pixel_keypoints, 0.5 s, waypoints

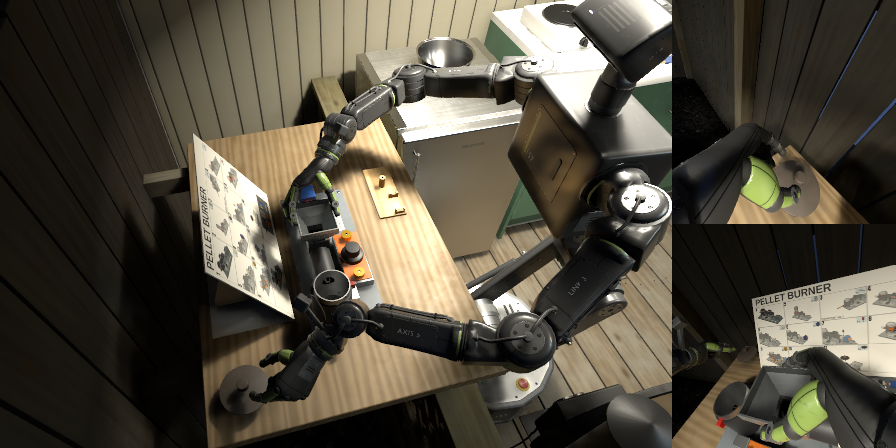R -49 -20 1047, 21 98 -2, -97 20 -13, 84, tips 16 -3 124, 22 96 126, 4 97 125, -12 92 122, -28 94 107. L -147 300 870, -74 29 60, 20 -76 61, 30, tips 15 -16 124, 15 -77 125, 6 -44 74, -10 -40 66, -21 -39 60. Base. Camera 970, 0 -64 -77

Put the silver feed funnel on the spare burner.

R468412500503479501454495501t500486497i499514496m500513498r500518498l500516491 L467721500427716496421743505t501488499i501513499m500501499r500500500l500500499 B500500500
